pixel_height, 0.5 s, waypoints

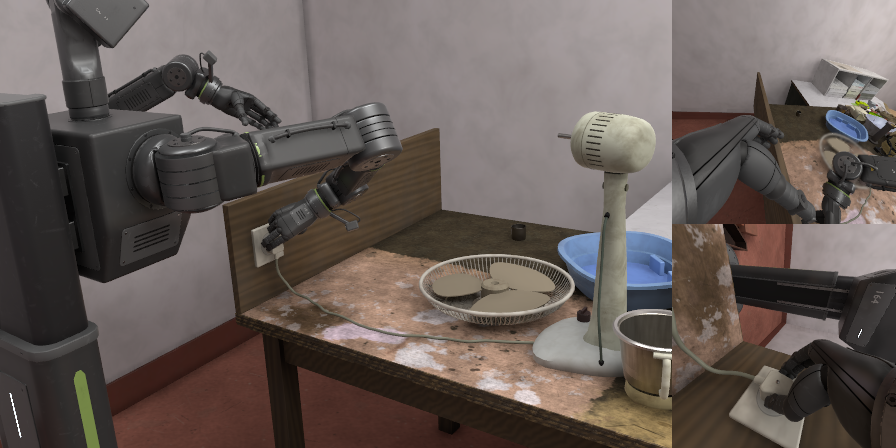R -167 511 1457, -61 60 51, -61 4 -79, 24, tips 16 20 104, 17 57 105, 5 55 105, -8 34 48, -17 32 45. L -182 271 1568, 56 60 -57, -60 -17 -78, 81, tips 13 10 103, 18 -89 104, 3 -89 105, -11 -90 102, -24 -88 86. Camera 646, -2 31 95, 100 7 0

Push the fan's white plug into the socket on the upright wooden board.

R268240136500500500485t502544475i500474489m499478488r500500500l500500500 L260121375500500500500
